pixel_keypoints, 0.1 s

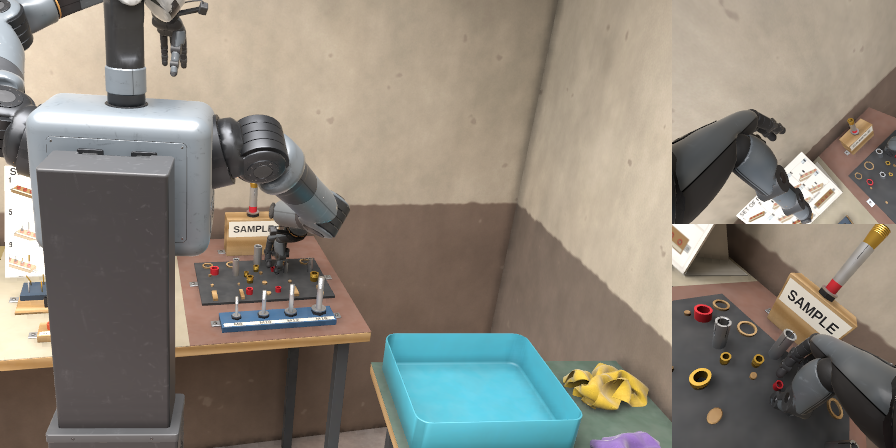R -178 121 1930, -17 93 33, -47 -37 80, 11, tips 17 27 124, 25 66 125, 6 43 74, -13 40 67. L -392 -386 1639, -9 92 38, 11 39 -92, 96, tips 17 13 122, 29 -106 123, 6 -107 125, -18 -107 121. Camera 875, 9 -92 -38

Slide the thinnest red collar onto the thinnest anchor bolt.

R444504500439564502437558498t500506500i500495500m500500500r500500500 L341189500
